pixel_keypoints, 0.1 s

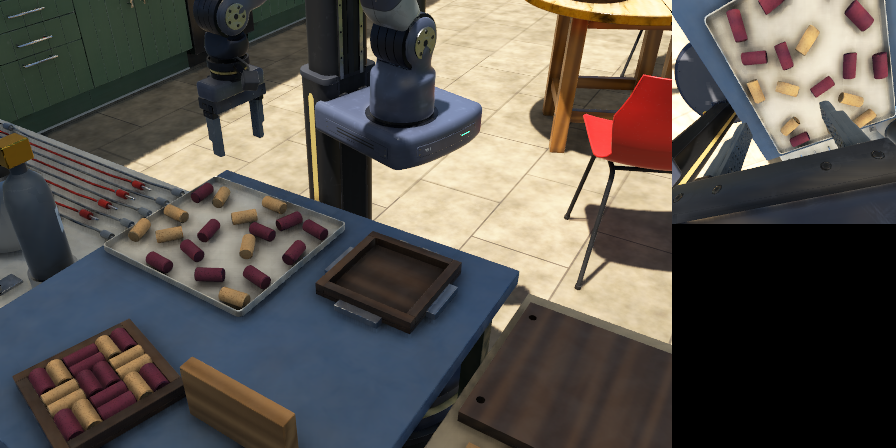R -173 -150 1144, 4 83 56, -66 44 -61, 81. Base. Camera 692, -3 -83 -56

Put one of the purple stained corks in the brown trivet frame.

R381314510404395505375420513 B500500500
